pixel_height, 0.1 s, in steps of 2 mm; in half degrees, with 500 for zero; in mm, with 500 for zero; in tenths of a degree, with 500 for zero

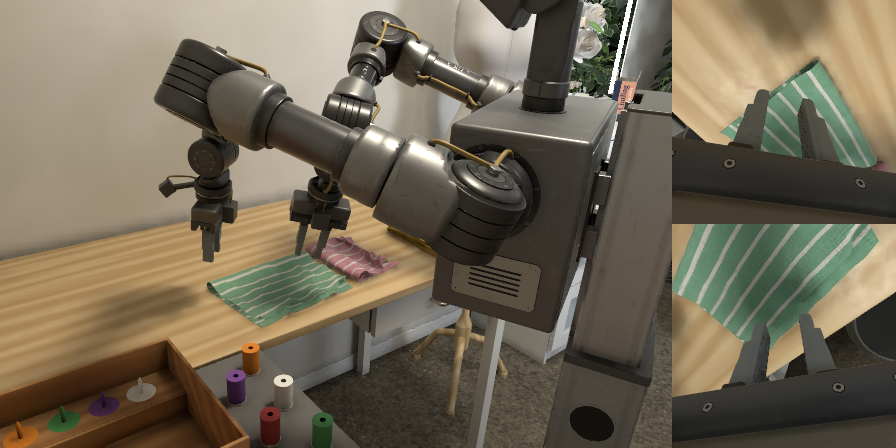R -37 490 1031, -22 97 13, 97 20 12, 30. L -229 489 1009, -9 99 12, 12 -10 99, 30. Base. Camera 1392, 1 39 92, 100 -4 0

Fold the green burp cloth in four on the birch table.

R297257445503488497500 L212251446497514500500 B500500500
